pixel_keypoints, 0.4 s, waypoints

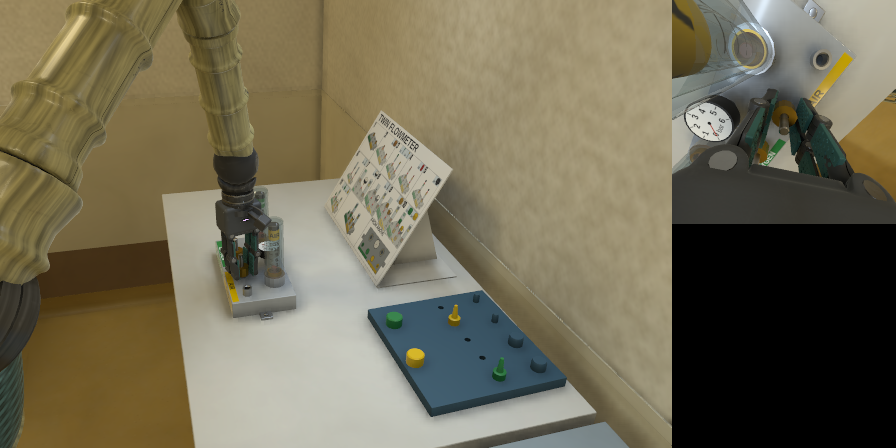R -198 86 1326, -2 89 45, -85 22 -48, 27. Base. Camera 743, 3 -89 -45

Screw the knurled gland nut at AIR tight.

R403484500418555503392566498
